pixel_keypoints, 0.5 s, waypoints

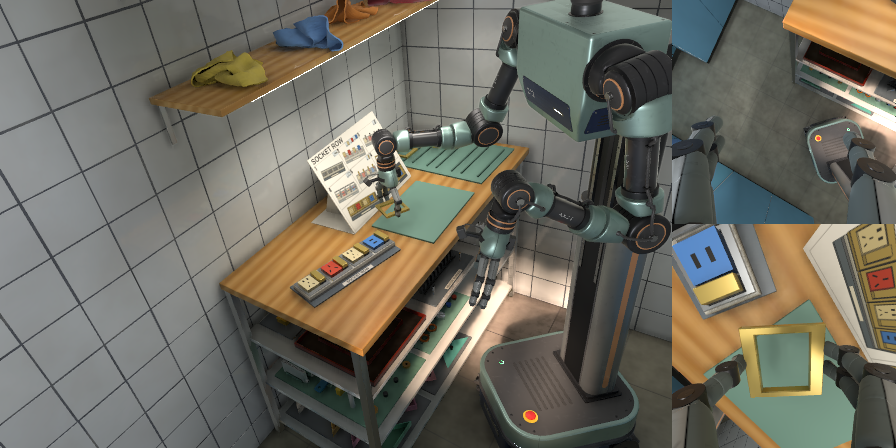R 185 -61 1691, 15 82 55, -37 -47 80, 80, tips 0 -49 146, 12 48 147, -12 48 147. L 325 130 1144, -14 84 52, 23 -49 84, 126, tips 0 75 145, 12 -74 147, -12 -74 147. Base. Camera 1011, -15 -82 -56

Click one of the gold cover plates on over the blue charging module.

R535453455548508462531493452t500529495i500477498m500475497 L657519501 B500500500
